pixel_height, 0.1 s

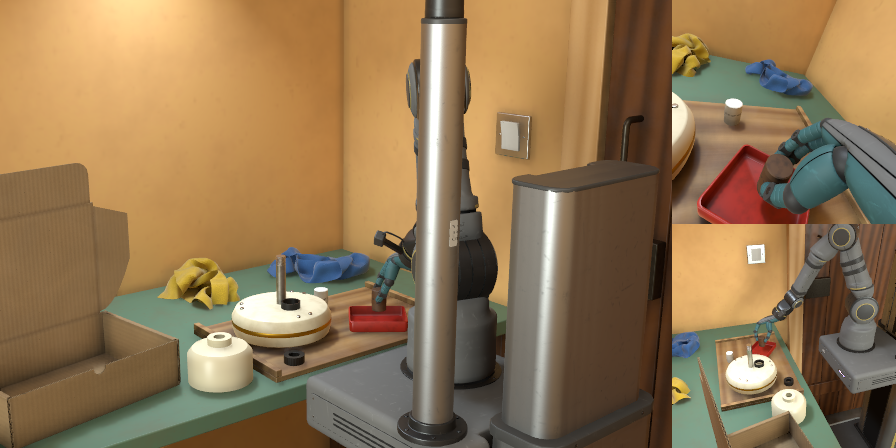R 84 548 1602, -42 91 2, 3 0 100, 22, tips 14 23 104, 20 58 105, 5 58 104. Base. Camera 617, 0 25 97, 100 0 0

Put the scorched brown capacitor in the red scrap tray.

R379304049502500500485t500504499i500497499m500498499 B500500500
